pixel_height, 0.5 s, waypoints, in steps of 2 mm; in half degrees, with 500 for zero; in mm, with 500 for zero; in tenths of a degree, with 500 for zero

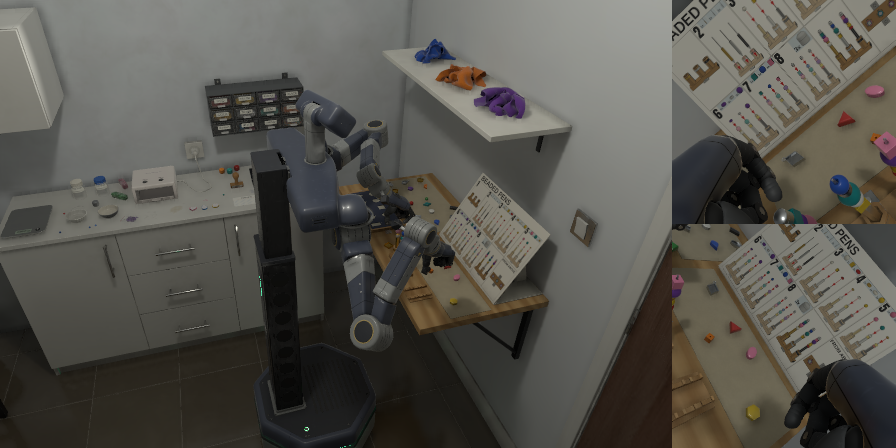R 294 996 1196, 0 100 0, 70 0 72, 13, tips 17 27 106, 18 66 108, 6 43 74, -10 40 66, -21 39 59. L 226 1049 1513, 0 100 0, -98 0 -20, 17, tips 17 -24 106, 17 -69 108, 6 -44 74, -10 -40 66, -21 -39 60. Base. Camera 2062, 0 57 82, 100 0 0

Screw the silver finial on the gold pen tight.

R431269533t500500500i500500500m500500500r500500500l500500500 L397224507501474500501t500500500i500500500m500500499r500500500l500500499
